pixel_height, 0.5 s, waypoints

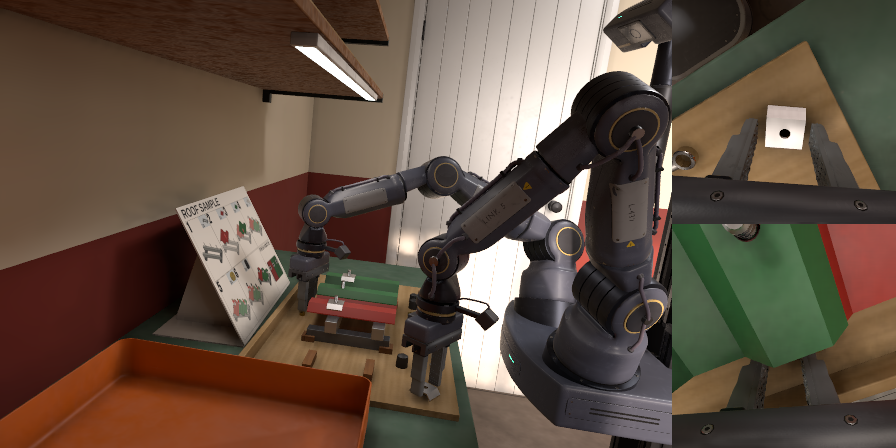R -34 409 1098, -1 100 0, -46 -1 -89, 27. L 191 407 761, 0 100 0, -70 0 -72, 43. Base. Camera 439, 2 19 98, 100 -9 0

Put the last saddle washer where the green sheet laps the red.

R305304026500500500473 L425382032500500500457 B500501500
